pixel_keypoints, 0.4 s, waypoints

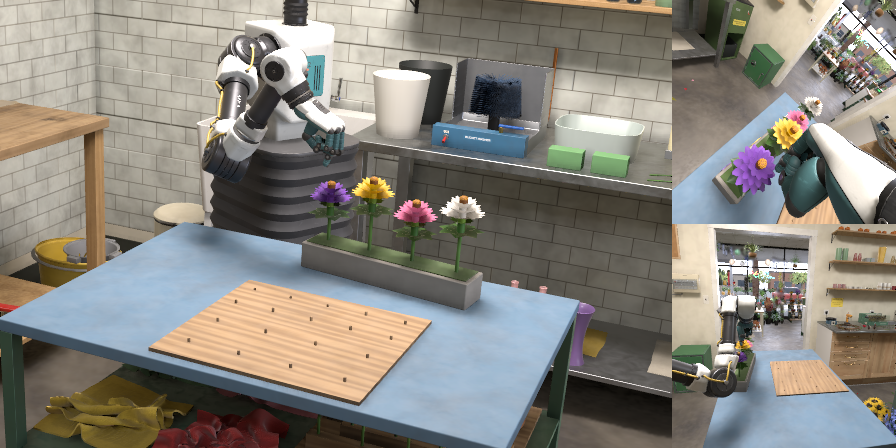R -23 -136 2149, -6 95 32, 97 13 -21, 0, tips 21 44 80, 18 48 125, 6 44 74, -10 40 67, -22 39 60. Base. Camera 1702, 6 -95 -32

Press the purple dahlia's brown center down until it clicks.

R472288483t500500500i500500500m500500500r500500500l500500500 B500500500
